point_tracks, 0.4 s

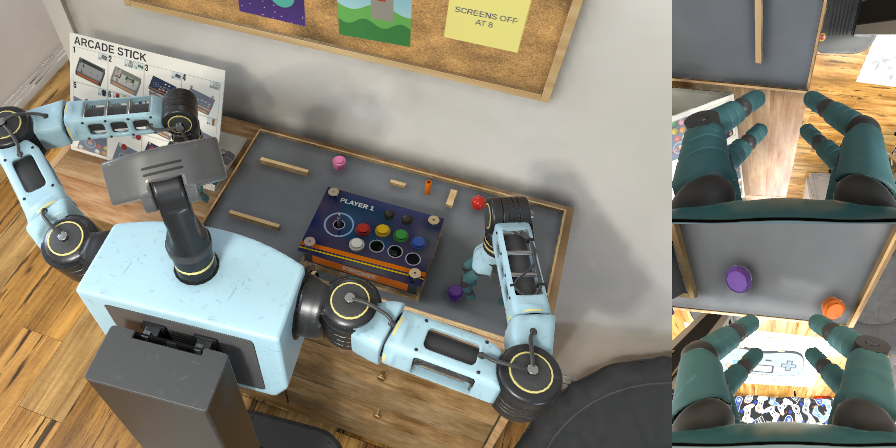R 303 132 1273, 3 67 75, 98 14 -17, 44, tips 18 -30 131, 19 30 131, -19 30 131, -19 -30 131. L -292 -82 1389, 2 59 80, -26 78 -57, 34, tips 18 25 131, 19 -25 131, -19 -25 131, -19 25 131. Base. Camera 1227, -1 -59 -81
0: (496.6, 251.0, 1.184)
1: (470.7, 286.6, 1.278)
2: (503.3, 291.8, 1.268)
3: (0.018, -0.030, 0.131)
4: (0.019, 0.030, 0.131)
5: (-0.019, 0.030, 0.131)
6: (-0.019, -0.030, 0.131)
10: (189.8, 147.4, 1.292)
11: (196.0, 194.8, 1.373)
12: (205.5, 176.3, 1.404)
13: (0.018, 0.025, 0.131)
14: (0.019, -0.025, 0.131)
15: (-0.019, -0.025, 0.131)
16: (-0.019, 0.025, 0.131)
base: (0.000, 0.000, 0.000)

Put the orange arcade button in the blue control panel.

0: (531.0, 281.6, 1.177)
1: (504.1, 303.2, 1.287)
2: (530.7, 323.3, 1.259)
4: (0.019, 0.030, 0.130)
10: (189.9, 147.5, 1.292)
11: (196.0, 194.9, 1.373)
12: (205.6, 176.4, 1.404)
